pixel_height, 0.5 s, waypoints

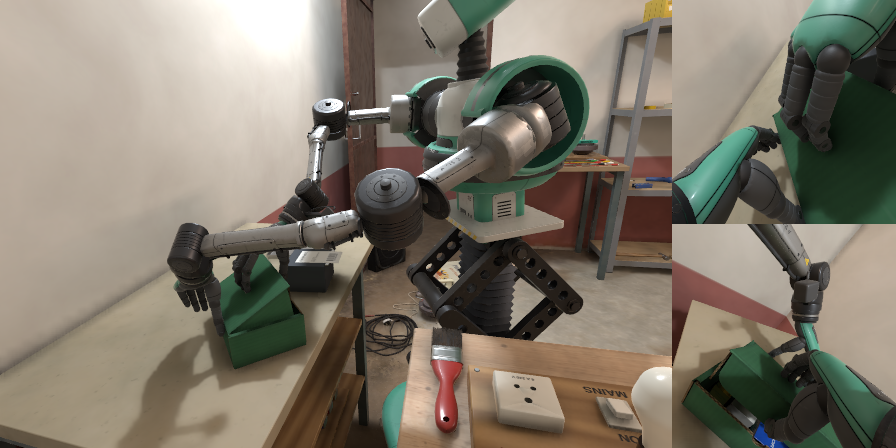R -177 352 698, -20 97 -14, -78 -24 -57, 61, tips 15 8 124, 21 84 125, 4 85 125, -13 84 122, -27 86 109. L -275 398 656, 7 100 4, 48 0 -88, 96, tips 15 12 123, 21 -105 124, 4 -106 125, -12 -107 122, -28 -104 102. Base. Camera 456, -2 31 95, 100 6 0

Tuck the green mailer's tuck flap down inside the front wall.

R264286096500500501483t499510500i500498500m500497501r500500500l500500500 L214315059500501501500t501500500i502506502m500500500r500500500l500499500 B500500500
